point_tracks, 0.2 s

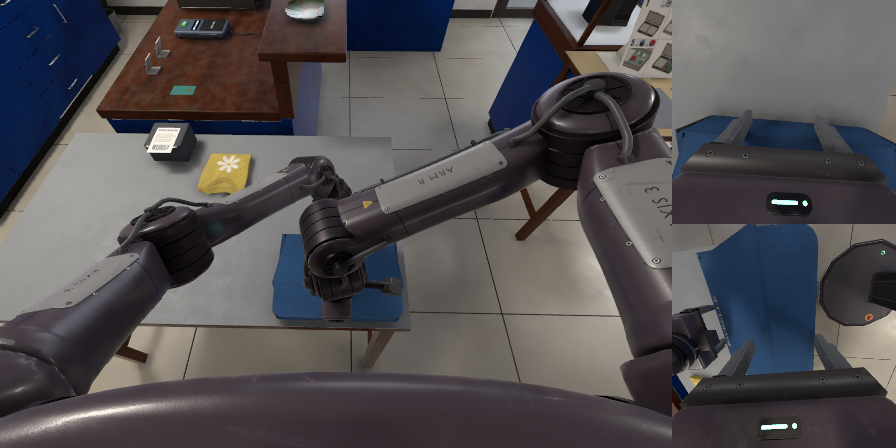R 2 139 630, 0 34 94, -1 94 -34, 86. L -6 19 851, 1 36 93, 100 1 -1, 90. Base. Head 0 57. Camera 792, 0 -54 -84
0: (336.2, 282.6, 0.517)
1: (336.5, 266.2, 0.648)
2: (335.9, 320.0, 0.612)
10: (331.9, 212.8, 0.739)
11: (352.9, 230.2, 0.850)
12: (312.3, 229.8, 0.852)
base: (0.000, 0.000, 0.000)
head: (-0.001, 1.000)

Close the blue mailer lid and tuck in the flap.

0: (336.4, 274.7, 0.527)
1: (336.6, 262.4, 0.658)
2: (336.0, 314.9, 0.619)
10: (333.4, 213.0, 0.738)
11: (354.2, 231.5, 0.848)
12: (313.6, 231.1, 0.850)
